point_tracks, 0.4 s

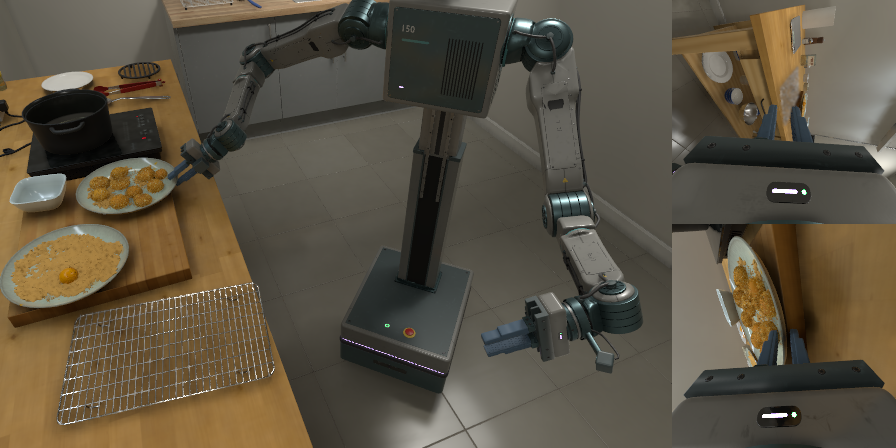R -465 -132 1348, -81 56 18, 53 55 65, 17. L 263 203 789, -94 32 12, -33 -78 -53, 20. Camera 829, 0 -76 -64
0: (206.0, 153.2, 1.326)
1: (169.8, 173.5, 1.336)
2: (179.4, 181.3, 1.360)
10: (560.8, 321.9, 0.774)
11: (488.3, 335.1, 0.778)
12: (491.9, 350.1, 0.799)

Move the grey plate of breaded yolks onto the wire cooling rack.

0: (204.3, 154.7, 1.327)
1: (170.3, 176.8, 1.343)
2: (175.5, 181.0, 1.356)
10: (561.0, 321.8, 0.774)
11: (488.4, 335.0, 0.778)
12: (492.1, 350.1, 0.799)
